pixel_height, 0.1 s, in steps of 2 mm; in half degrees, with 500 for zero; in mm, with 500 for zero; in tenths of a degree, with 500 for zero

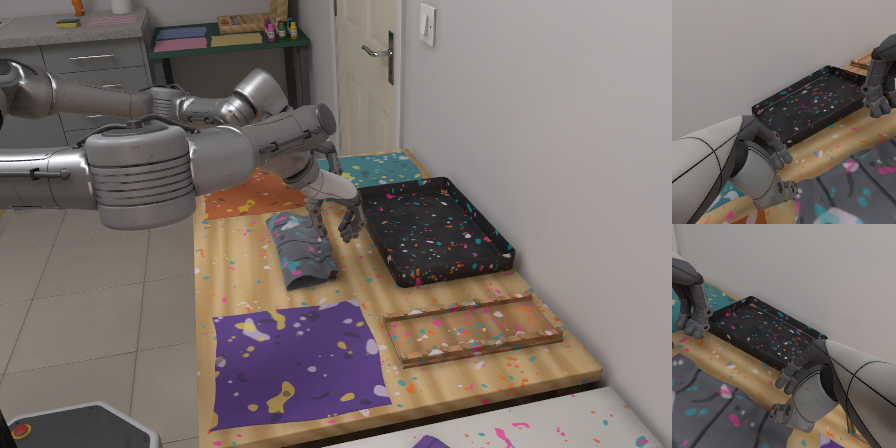R -27 545 942, -8 98 16, 97 4 22, 22, tips 15 31 134, 25 70 136, 7 70 136, -11 70 131. L -62 545 1118, -1 99 -17, -97 -5 -22, 25, tips 15 -30 134, 25 -71 135, 7 -71 136, -11 -72 131. Base. Camera 1427, -2 49 87, 100 4 0

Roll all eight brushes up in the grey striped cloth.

R332225448498500495509t499494500i500506500m500506500r500506500 L314180448503500496508t499505500i500494500m500495500r500494500 B500500500
